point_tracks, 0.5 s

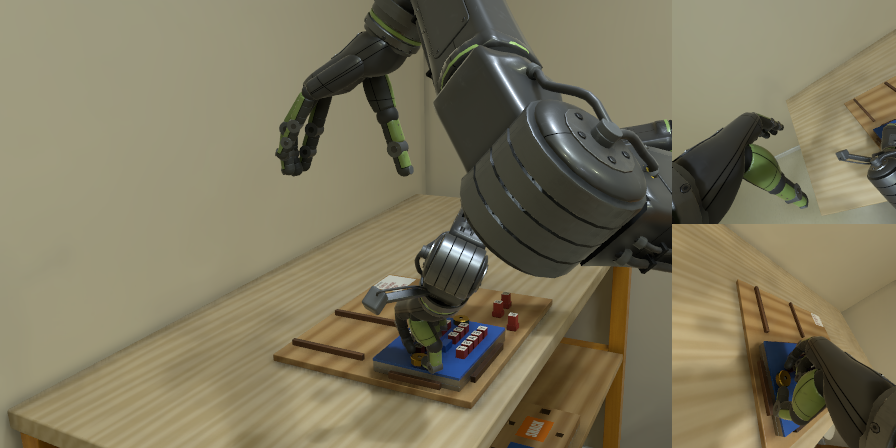R 121 198 1027, 13 91 39, -32 -33 89, 16, tips 14 26 106, 18 70 109, 6 44 64, -10 41 57, -22 41 52. L 15 -64 754, 5 96 27, 91 7 -41, 96, tips 15 12 123, 21 -106 124, 4 -106 125, -13 -107 122, -28 -104 102. Base. Camera 515, -5 -96 -27
0: (411.9, 287.4, 0.980)
1: (424.4, 367.2, 1.011)
2: (413.8, 354.7, 1.043)
3: (0.014, 0.026, 0.106)
4: (0.018, 0.070, 0.109)
5: (0.006, 0.044, 0.064)
6: (-0.010, 0.041, 0.057)
7: (-0.022, 0.041, 0.052)
10: (344.0, 44.9, 0.721)
11: (401.9, 163.8, 0.730)
12: (300.6, 160.4, 0.777)
13: (0.015, 0.012, 0.123)
14: (0.021, -0.106, 0.124)
15: (0.004, -0.106, 0.125)
16: (-0.013, -0.107, 0.122)
17: (-0.028, -0.104, 0.102)
base: (0.000, 0.000, 0.000)

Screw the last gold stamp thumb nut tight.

0: (412.8, 287.1, 0.985)
1: (430.3, 363.7, 1.021)
2: (407.0, 359.3, 1.038)
3: (0.016, 0.025, 0.107)
4: (0.016, 0.070, 0.108)
5: (0.006, 0.043, 0.072)
6: (-0.010, 0.041, 0.062)
7: (-0.022, 0.040, 0.056)
10: (344.3, 45.1, 0.722)
11: (402.2, 163.8, 0.731)
12: (300.9, 160.5, 0.778)
